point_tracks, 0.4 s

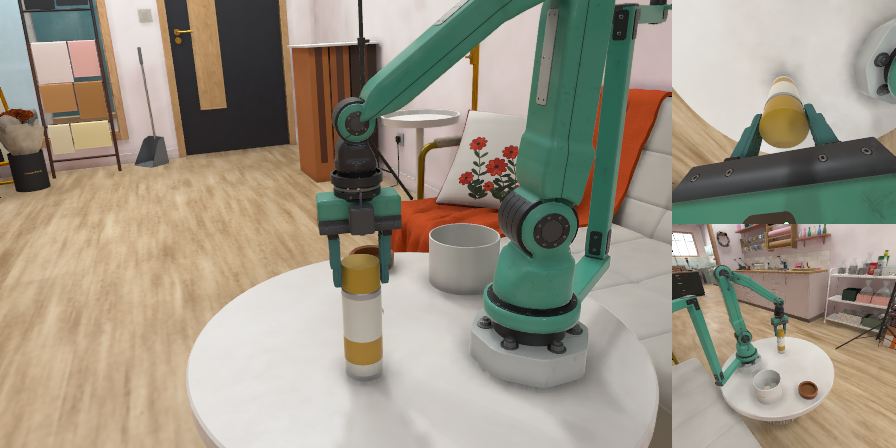R 35 73 766, 5 94 33, 99 -8 7, 56. Camera 931, -5 -94 -33
0: (356.3, 193.2, 0.727)
1: (333.3, 276.6, 0.763)
2: (385.9, 271.9, 0.769)

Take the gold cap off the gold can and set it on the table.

0: (356.3, 188.2, 0.724)
1: (335.3, 271.8, 0.761)
2: (383.7, 267.6, 0.766)
